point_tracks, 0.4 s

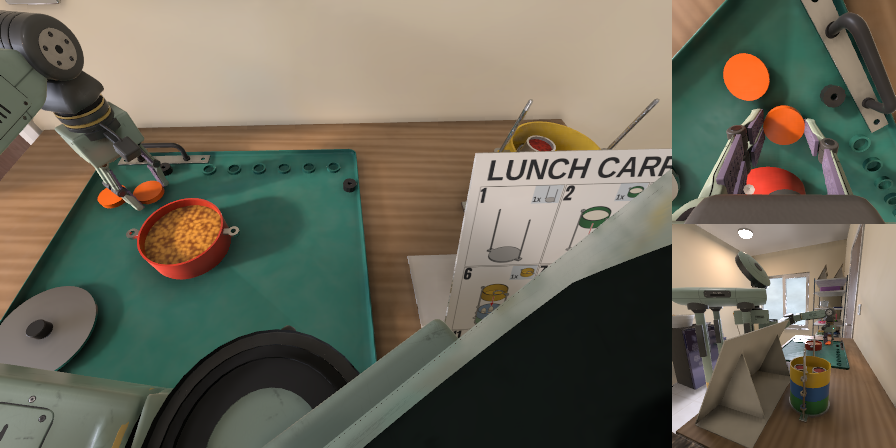R -358 -68 543, 0 57 82, 57 -67 47, 51. Base. Head -33 55. Camera 437, 0 -57 -82
0: (102.0, 133.6, 0.444)
1: (127.0, 198.5, 0.526)
2: (160.4, 175.3, 0.559)
base: (0.000, 0.000, 0.000)
head: (-0.576, 0.958)

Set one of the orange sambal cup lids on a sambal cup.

0: (117.7, 109.1, 0.415)
1: (141.7, 181.0, 0.498)
2: (175.9, 159.1, 0.529)
